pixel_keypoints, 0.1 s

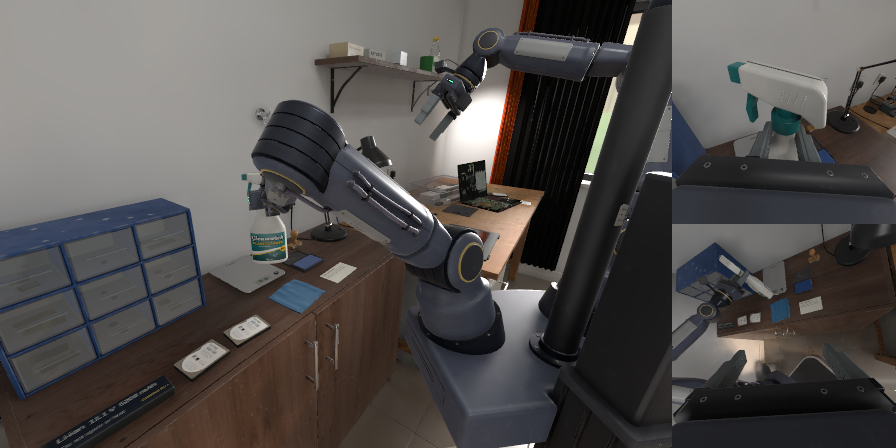R 241 -252 810, -58 76 29, 56 10 82, 110. L -204 -64 888, -37 1 93, 92 -13 36, 31. Camera 1333, 1 -93 -36

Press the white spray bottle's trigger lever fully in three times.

R616304527578343510586371521 L441448507444453504437454520
